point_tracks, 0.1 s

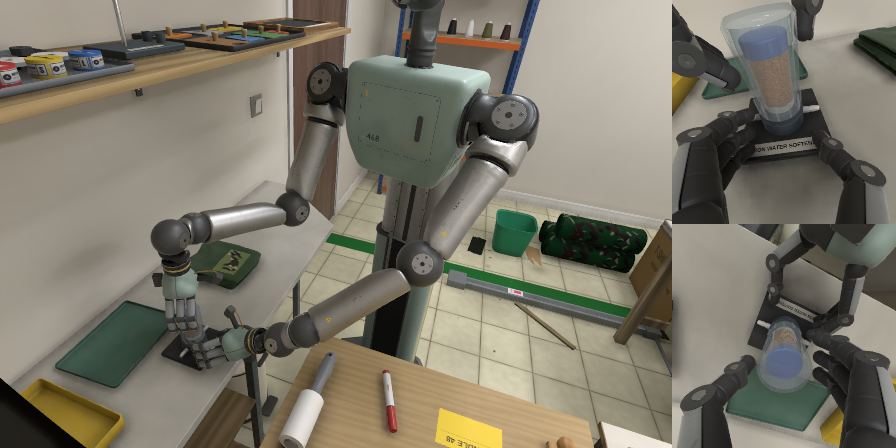R -366 223 924, -5 84 55, 15 55 -82, 67, tips 0 -43 145, 23 40 147, 0 41 147, -23 41 146. L -323 306 957, -85 19 49, 43 -27 86, 66, tips 0 43 145, 23 -41 146, 0 -41 146, -23 -41 147. Base. Camera 827, 6 -84 -54
0: (178.9, 276.2, 0.858)
1: (190.4, 300.3, 0.959)
2: (184.3, 326.4, 0.888)
3: (0.000, -0.043, 0.145)
4: (0.023, 0.040, 0.147)
5: (0.000, 0.041, 0.147)
6: (-0.023, 0.041, 0.146)
10: (243.5, 340.3, 0.898)
11: (221.0, 333.2, 0.994)
12: (196.8, 351.5, 0.920)
13: (0.000, 0.043, 0.145)
14: (0.023, -0.041, 0.146)
15: (0.000, -0.041, 0.146)
16: (-0.023, -0.041, 0.147)
base: (0.000, 0.000, 0.000)

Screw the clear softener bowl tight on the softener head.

0: (178.8, 276.1, 0.859)
1: (182.2, 302.3, 0.953)
2: (192.7, 324.4, 0.895)
4: (0.023, 0.041, 0.147)
10: (243.6, 340.9, 0.900)
11: (221.4, 333.6, 0.996)
12: (196.9, 352.4, 0.921)
13: (0.000, 0.044, 0.146)
14: (0.023, -0.041, 0.147)
15: (0.000, -0.041, 0.147)
16: (-0.023, -0.044, 0.147)
